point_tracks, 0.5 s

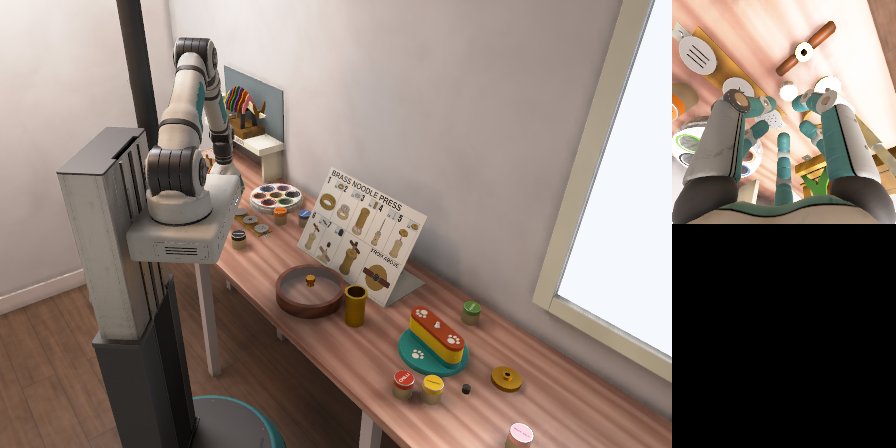R -395 -91 1864, -4 85 52, -59 -44 67, 42, tips 0 -29 147, 28 -9 147, 17 23 147, -17 23 146, -27 -9 147. Base. Camera 1004, 4 -85 -52
0: (223.7, 168.0, 1.802)
1: (230.1, 201.5, 1.844)
2: (222.4, 194.6, 1.885)
3: (0.000, -0.029, 0.147)
4: (0.028, -0.009, 0.147)
5: (0.017, 0.023, 0.147)
6: (-0.017, 0.023, 0.146)
7: (-0.027, -0.009, 0.147)
base: (0.000, 0.000, 0.000)

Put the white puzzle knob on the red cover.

0: (224.6, 178.6, 1.823)
1: (230.6, 211.6, 1.863)
2: (221.8, 205.1, 1.902)
4: (0.027, -0.009, 0.147)
5: (0.017, 0.024, 0.147)
6: (-0.017, 0.024, 0.147)
7: (-0.028, -0.009, 0.147)
